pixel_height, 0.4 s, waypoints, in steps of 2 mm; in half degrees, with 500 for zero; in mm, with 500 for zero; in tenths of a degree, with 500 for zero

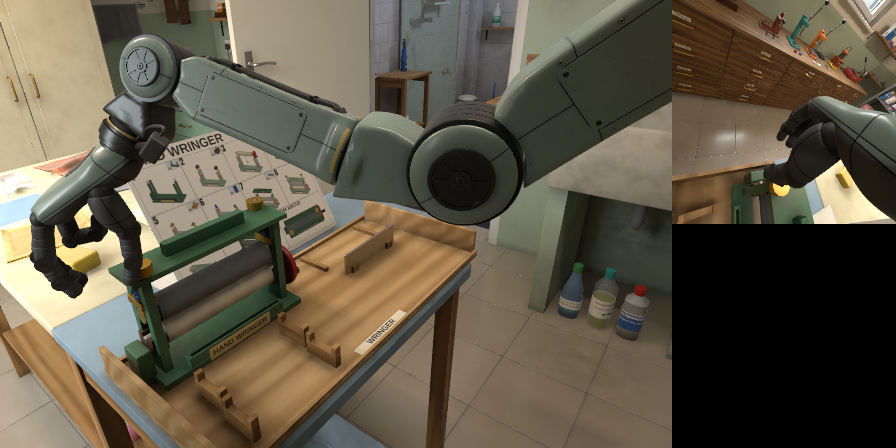R -308 296 474, 1 100 0, -97 1 -24, 46, tips 26 20 150, 31 85 150, 8 84 150, -14 49 79. Base. Camera 1282, -2 45 89, 100 4 0

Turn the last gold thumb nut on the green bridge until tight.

R125259493500500501489t490511499i500500500r500500500 B500500500
